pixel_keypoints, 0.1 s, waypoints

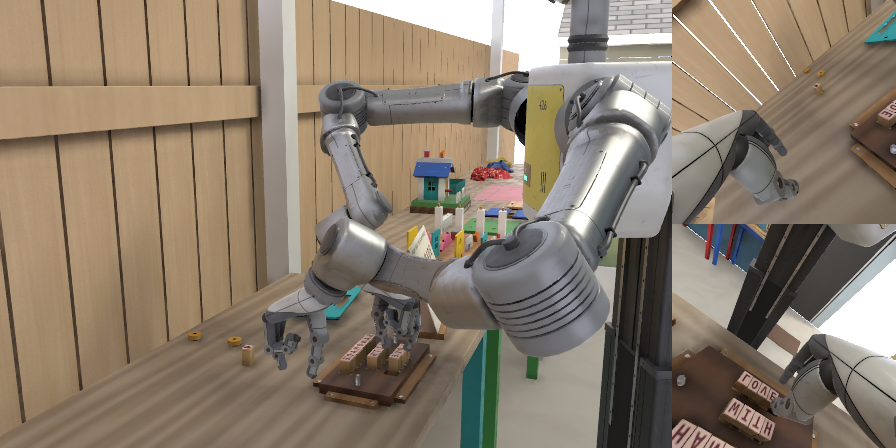R 114 221 1202, 1 98 21, 91 8 -40, 13, tips 15 30 134, 17 71 136, 7 48 69, -11 47 61. L -62 223 1020, 2 98 21, 87 9 -48, 24, tips 14 -23 135, 17 -79 136, 7 -47 80, -11 -44 71. Base. Camera 543, -1 -98 -21

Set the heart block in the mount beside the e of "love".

R560534498549624499569628497t500500500i500500500m500498508r500497507 L452595516469703522441696516t500500500i500500500m500500500r500500499 B500500500
